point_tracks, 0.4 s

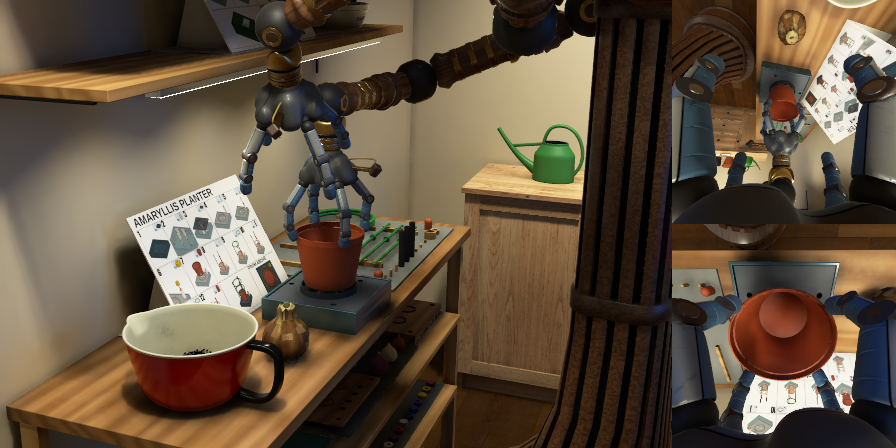R -16 11 1977, 0 96 29, -92 11 -36, 147, tips 0 -85 179, 83 0 179, 1 81 179, -83 -1 179. L -74 -114 1678, 7 77 64, -82 41 -40, 195, tips 0 110 179, 110 0 179, 0 -110 179, -110 0 179. Base. Camera 775, 0 -96 -29
0: (327.4, 175.3, 1.942)
1: (362.1, 223.9, 2.007)
2: (292.0, 232.5, 1.946)
3: (0.000, -0.085, 0.179)
4: (0.083, 0.000, 0.179)
5: (0.001, 0.081, 0.179)
6: (-0.083, -0.001, 0.179)
10: (288.6, 107.8, 1.602)
11: (246.0, 184.9, 1.635)
12: (342.4, 140.9, 1.721)
13: (0.000, 0.110, 0.179)
14: (0.110, 0.000, 0.179)
15: (0.000, -0.110, 0.179)
16: (-0.110, 0.000, 0.179)
base: (0.000, 0.000, 0.000)

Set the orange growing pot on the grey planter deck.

0: (326.7, 176.5, 1.942)
1: (358.1, 225.8, 2.004)
2: (294.1, 233.2, 1.948)
3: (0.000, -0.074, 0.179)
4: (0.065, -0.005, 0.179)
5: (-0.004, 0.065, 0.179)
6: (-0.065, 0.002, 0.179)
10: (288.3, 108.3, 1.601)
11: (245.7, 185.4, 1.634)
12: (342.1, 141.3, 1.720)
13: (0.000, 0.109, 0.179)
15: (0.000, -0.109, 0.179)
